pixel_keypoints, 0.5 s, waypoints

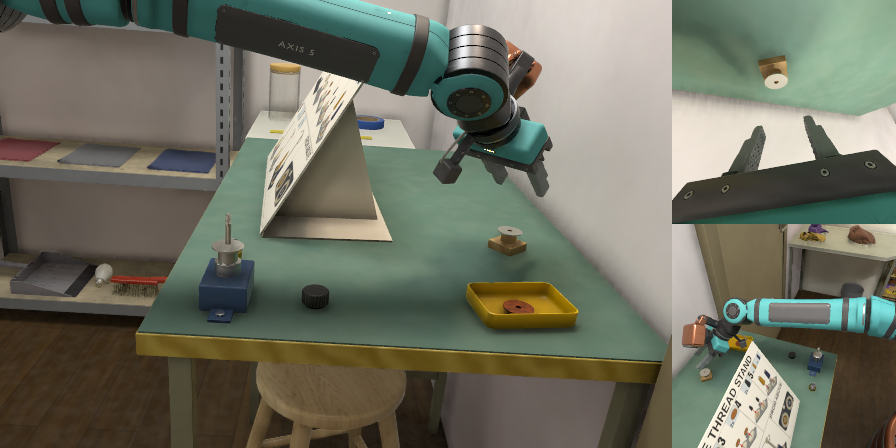R 258 -61 838, 48 49 73, -69 -31 66, 54. Camera 335, 7 -93 -36

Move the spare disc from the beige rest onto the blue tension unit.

R655381508
